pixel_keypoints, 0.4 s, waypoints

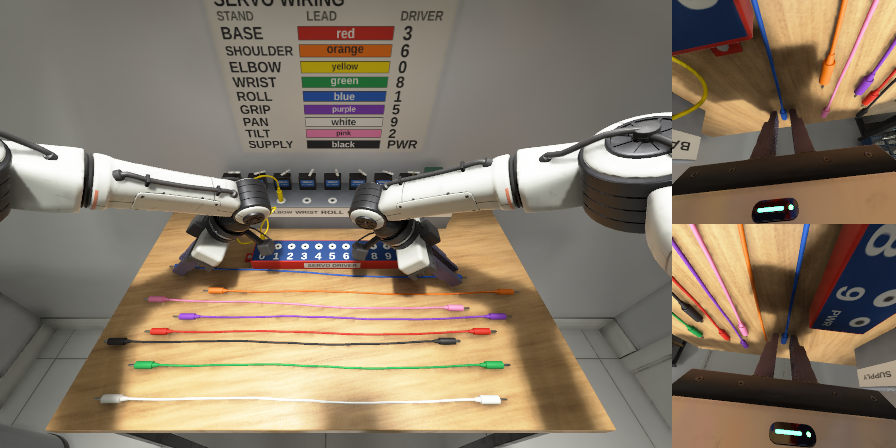R 240 104 580, 71 51 48, 5 -72 70, 21. L -325 85 599, -71 47 52, -4 72 -70, 21. Base. Head 0 46. Camera 1304, 0 -70 -71

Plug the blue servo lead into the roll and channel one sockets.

R581534504615582514613567494 L374522503346565515351553492 B500500500
